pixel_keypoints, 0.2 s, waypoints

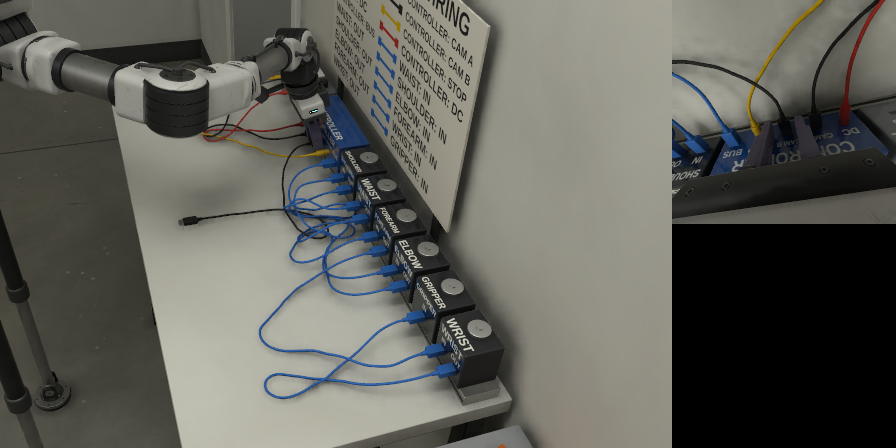R -44 -177 1530, 16 71 68, -32 -62 72, 30. Base. Camera 1696, 6 -77 -64

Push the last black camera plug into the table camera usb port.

R465295495 B500500500
